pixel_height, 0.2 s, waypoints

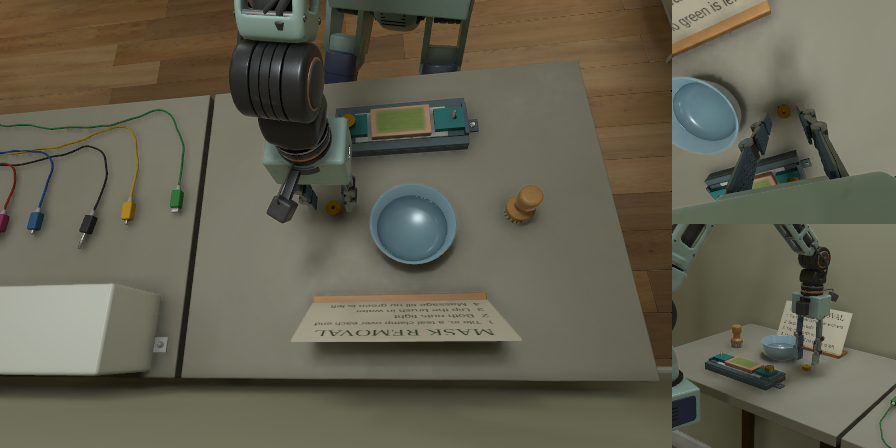R -86 544 228, 0 100 1, -100 0 7, 47. Base. Camera 594, -13 94 32, 99 14 0

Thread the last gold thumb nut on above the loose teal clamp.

R330200042 B500500500
